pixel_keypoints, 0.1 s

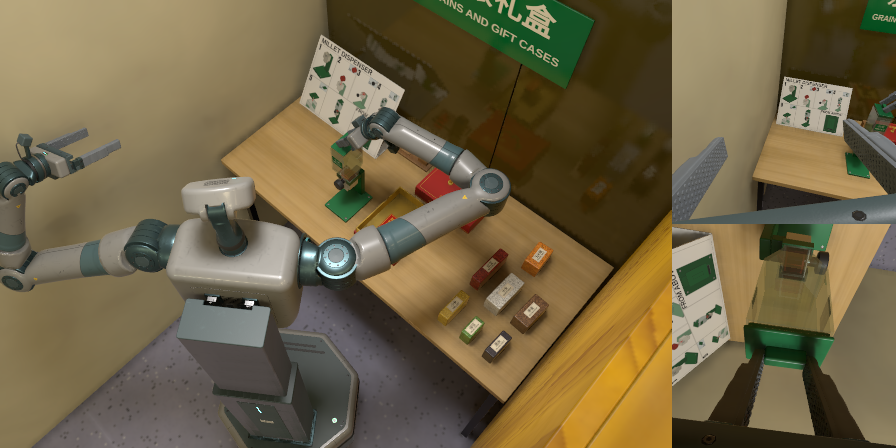R 31 -269 1851, -40 3 91, -70 64 -33, 43. L -635 -227 1575, 57 -48 67, 82 30 -49, 128. Base. Camera 1848, -4 -50 -87

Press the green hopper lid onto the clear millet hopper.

R526363501515365500503380502 L225399500281382500247363500 B500500500
